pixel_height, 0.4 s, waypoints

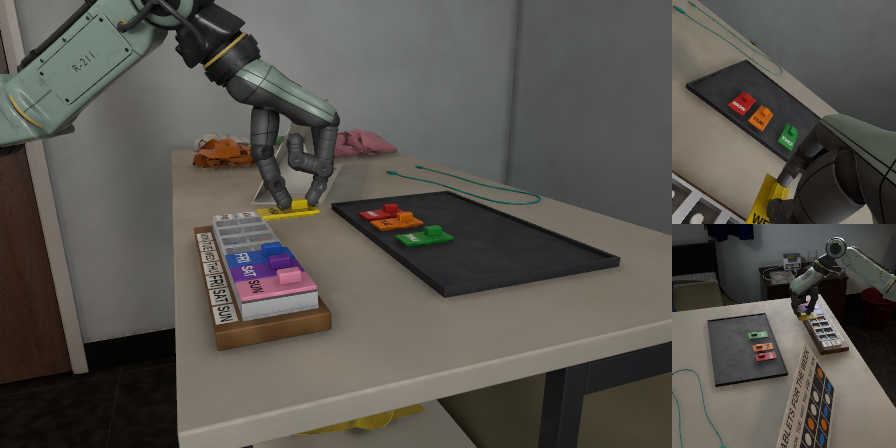R -52 139 595, -1 100 0, 95 1 32, 6, tips 19 39 148, 21 75 149, 8 53 79, -13 50 70. Base. Camera 230, -1 29 96, 100 3 0

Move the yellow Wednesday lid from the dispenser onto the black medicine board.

R375185098500500499494t501513496i502487496m500501498r500501497 B500500500
